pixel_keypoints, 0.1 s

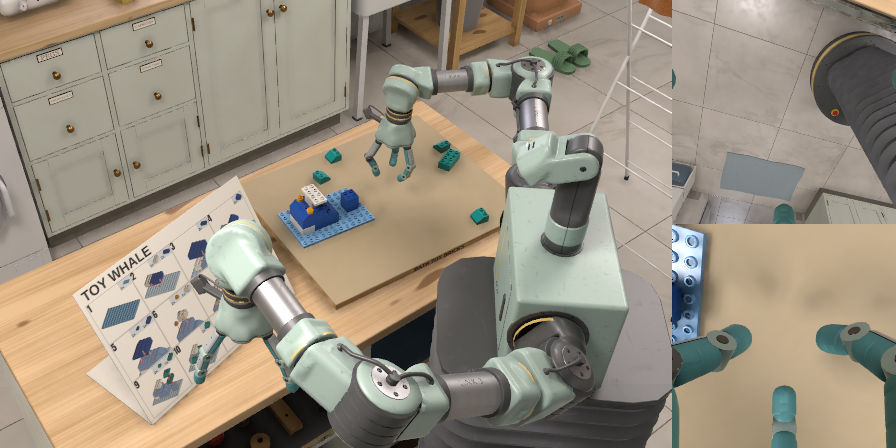R 130 -131 2015, -8 74 67, 96 -12 25, 49, tips 0 -33 147, 28 16 147, -28 17 147. L -133 210 1314, -1 73 68, 10 -68 73, 142, tips 0 82 147, 71 -41 147, -71 -41 147. Base. Camera 2253, 1 -73 -68

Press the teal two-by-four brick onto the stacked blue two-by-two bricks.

R580345516563414510586398519t500500500i500500500m500500500 L409623500423640500405764500 B500500500
